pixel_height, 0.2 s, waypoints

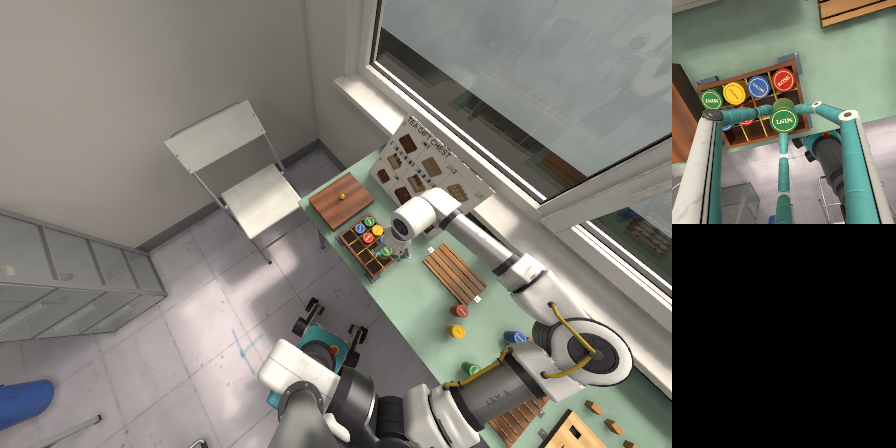R 178 784 201, 1 100 -1, -13 -1 -99, 38, tips 0 -24 198, 21 11 199, -24 13 199. Base. Camera 907, 0 93 36, 100 1 0

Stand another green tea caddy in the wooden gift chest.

R378242116501500500486t500515496i476492492m524486491 B500500500
